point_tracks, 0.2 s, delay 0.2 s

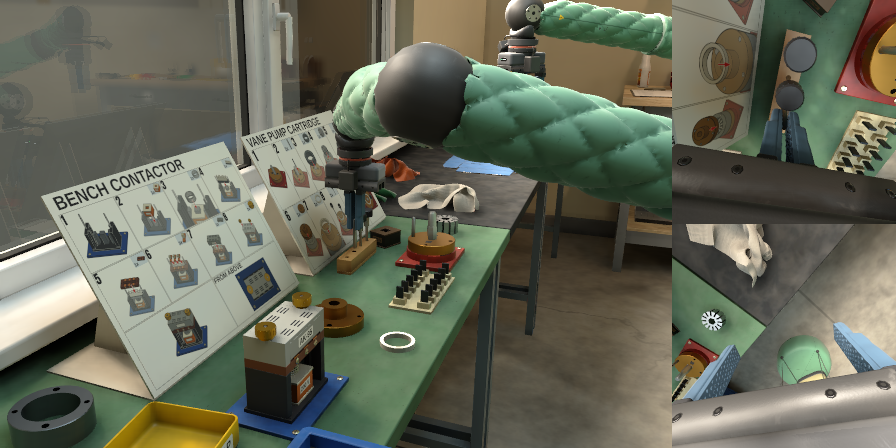R 440 -289 1543, 1 96 30, 87 -15 47, 110. L 38 -3 1281, 1 95 30, 91 11 -39, 6. Camera 474, -1 -95 -30
0: (521.1, 51.9, 1.507)
1: (497.0, 105.1, 1.512)
2: (536.7, 101.6, 1.573)
10: (354.1, 162.9, 1.244)
11: (360.2, 222.5, 1.275)
12: (348.0, 221.0, 1.286)

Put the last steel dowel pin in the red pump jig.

0: (521.4, 51.7, 1.507)
1: (497.4, 105.0, 1.512)
2: (537.0, 101.4, 1.573)
10: (380.0, 122.8, 1.225)
11: (384.1, 184.2, 1.257)
12: (374.4, 183.3, 1.265)
